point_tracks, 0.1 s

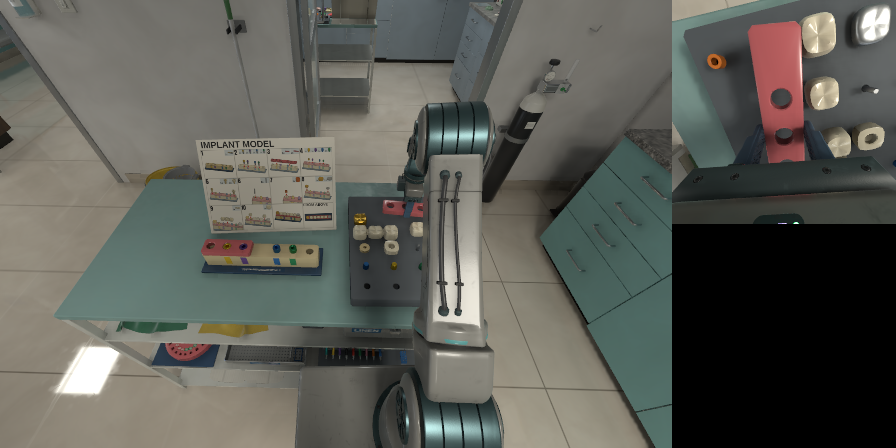R 227 -53 909, -1 67 74, -13 74 -66, 50. Base. Camera 737, 0 -66 -75
0: (413.8, 176.8, 0.819)
1: (405.3, 199.0, 0.932)
2: (406.1, 214.1, 0.886)
base: (0.000, 0.000, 0.000)

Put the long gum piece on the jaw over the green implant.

0: (401.8, 175.5, 0.797)
1: (398.3, 200.4, 0.903)
2: (391.0, 211.9, 0.869)
